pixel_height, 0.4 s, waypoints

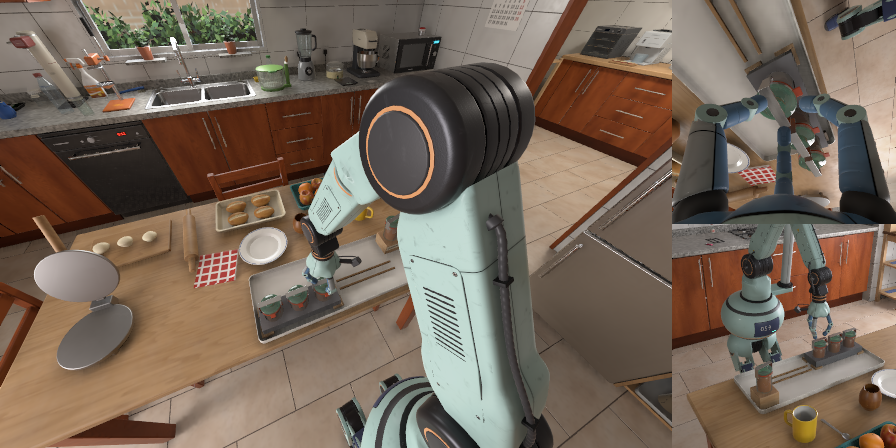R -35 621 350, -1 100 1, -55 0 -84, 42, tips 0 -30 146, 24 14 146, -25 14 146. Base. Camera 763, 0 72 69, 100 0 0

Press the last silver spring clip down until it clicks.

R323279147499500500504t500499500i502501500m498501500 B500500500
